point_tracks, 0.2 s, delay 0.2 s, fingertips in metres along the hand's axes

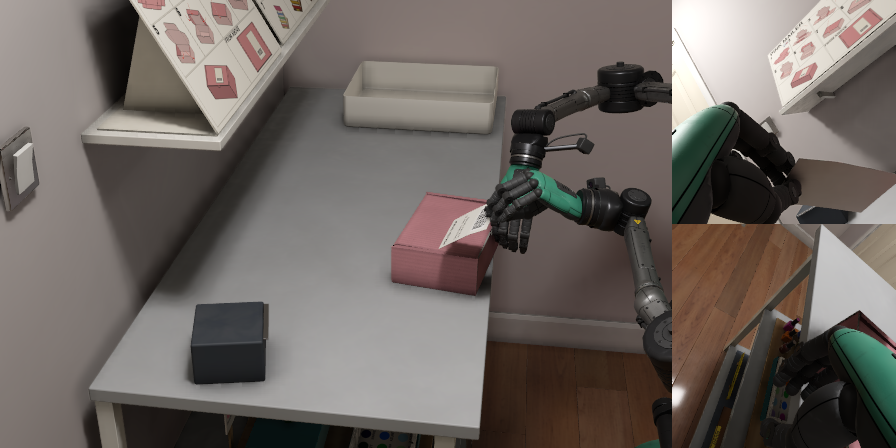R 348 31 1830, 1 89 46, -34 44 -83, 30, tips 15 24 124, 21 69 126, 4 69 126, -12 70 121, -27 72 109. L 259 -22 1614, -87 44 22, 49 78 40, 0, tips 15 -38 123, 21 -50 125, 4 -51 125, -13 -47 121, -28 -49 109. Base. Camera 1706, -2 -89 -45
0: (526.8, 181.1, 1.775)
1: (523.9, 233.4, 1.851)
2: (519.0, 245.5, 1.809)
3 thumb: (0.015, 0.024, 0.124)
4 index: (0.021, 0.069, 0.126)
5 middle: (0.004, 0.069, 0.126)
6 ring: (-0.012, 0.070, 0.121)
7 little: (-0.027, 0.072, 0.109)
10: (559.8, 177.3, 1.587)
11: (495.1, 214.5, 1.618)
12: (490.0, 205.0, 1.610)
13 thumb: (0.015, -0.038, 0.123)
14 index: (0.021, -0.050, 0.125)
15 middle: (0.004, -0.051, 0.125)
16 ring: (-0.013, -0.047, 0.121)
17 little: (-0.028, -0.049, 0.109)
base: (0.000, 0.000, 0.000)

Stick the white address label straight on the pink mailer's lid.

0: (515.5, 170.7, 1.772)
1: (513.0, 223.6, 1.848)
2: (507.8, 235.5, 1.806)
3 thumb: (0.015, 0.025, 0.125)
4 index: (0.021, 0.070, 0.126)
6 ring: (-0.012, 0.069, 0.121)
7 little: (-0.029, 0.071, 0.108)
10: (559.5, 177.4, 1.587)
11: (494.7, 214.4, 1.618)
12: (489.5, 204.9, 1.610)
13 thumb: (0.016, -0.046, 0.121)
14 index: (0.020, -0.044, 0.123)
15 middle: (0.004, -0.048, 0.124)
17 little: (-0.027, -0.050, 0.109)
